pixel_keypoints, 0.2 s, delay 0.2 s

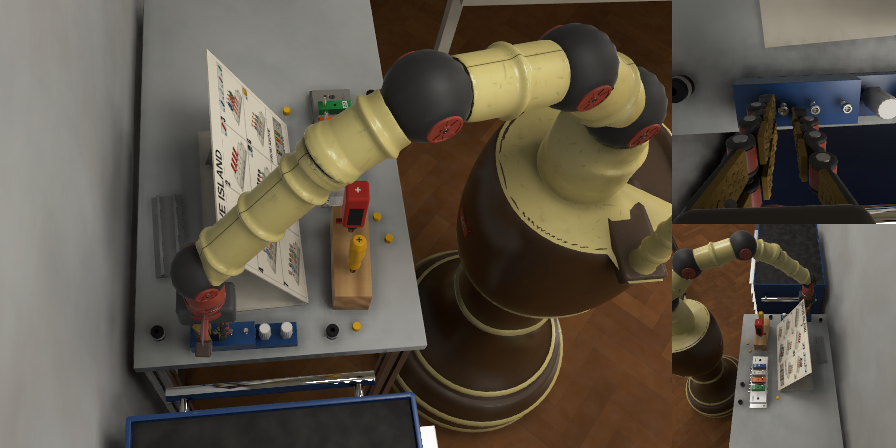R -218 196 1258, -7 46 89, 99 -4 10, 14. Base. Camera 1280, 7 -46 -89

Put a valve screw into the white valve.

R372625495371660496386659495
